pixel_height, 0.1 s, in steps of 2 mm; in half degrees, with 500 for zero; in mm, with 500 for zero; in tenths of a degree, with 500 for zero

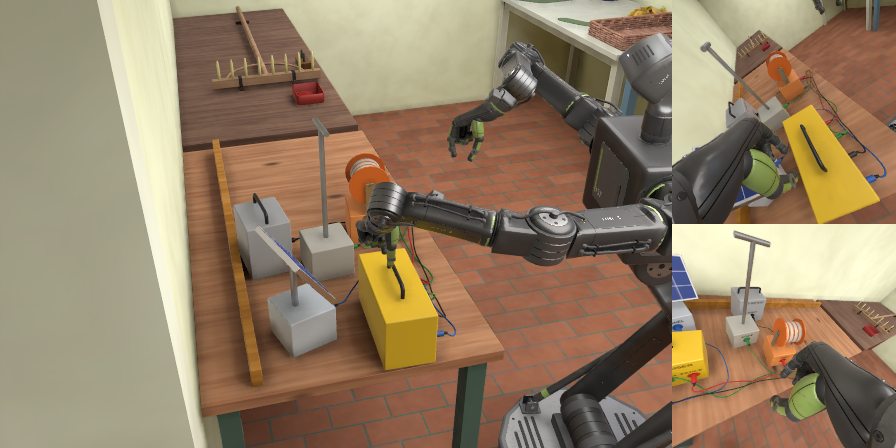R 297 749 1520, -14 97 -21, -83 0 56, 17, tips 15 24 125, 15 69 125, 6 43 74, -10 41 66, -22 39 59. L 83 809 1168, 9 100 3, 23 1 -97, 17, tips 15 -24 124, 15 -69 126, 7 -43 74, -10 -41 66, -21 -39 59. Base. Camera 1891, -2 53 85, 100 3 0

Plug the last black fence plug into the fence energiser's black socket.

R461153571500500500501t500500500i500500500m500501500r500500500l500500500 L386254541500500500501t500500500i500501500m500500500r500500499l500500500 B500500500
